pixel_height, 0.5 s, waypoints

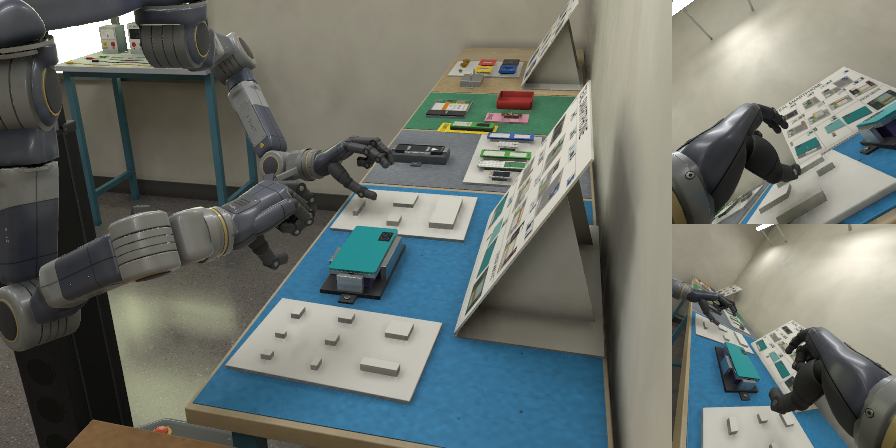R -67 390 857, 52 71 48, 52 -71 48, 40, tips 15 9 117, 15 85 118, 6 44 75, -10 41 65, -22 39 59. L 61 448 1224, 78 41 -47, -35 91 22, 61, tips 15 -9 124, 24 -85 125, 7 -85 125, -10 -40 66, -21 -39 59. Base. Camera 528, -2 40 91, 100 4 0

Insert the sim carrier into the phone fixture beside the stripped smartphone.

R297233136500500501501t500500500i500500499m500500500r500500500l500500500 L377177079500500500501t500500500i500500500m500500500r500500500l500500500 B500500500
